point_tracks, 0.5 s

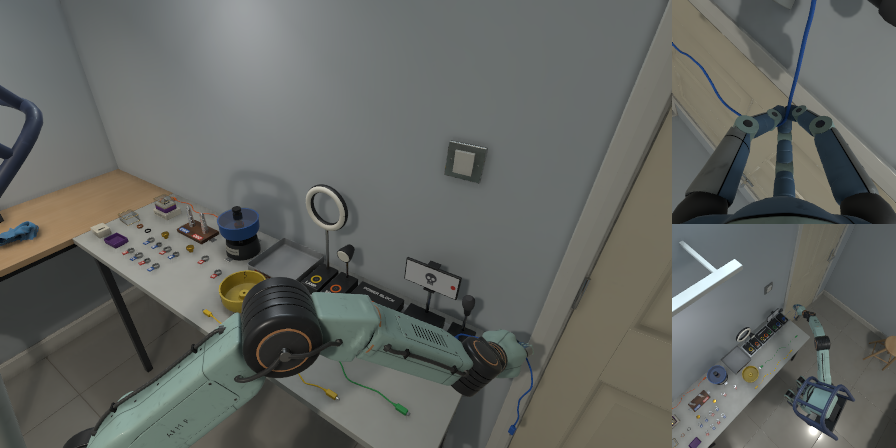R 396 271 819, 67 11 74, 31 -94 -13, 0, tips 0 -5 148, 5 4 149, -6 4 149. Base. Camera 818, -1 -84 -54
0: (496.2, 354.0, 0.730)
1: (513.4, 350.2, 0.820)
2: (516.8, 342.0, 0.818)
3: (0.000, -0.005, 0.148)
4: (0.005, 0.004, 0.149)
5: (-0.006, 0.004, 0.149)
base: (0.000, 0.000, 0.000)

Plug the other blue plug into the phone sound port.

0: (522.0, 353.9, 0.651)
1: (537.2, 353.6, 0.741)
2: (548.8, 339.2, 0.730)
3: (0.000, 0.013, 0.138)
4: (-0.017, -0.010, 0.133)
5: (0.016, -0.009, 0.134)
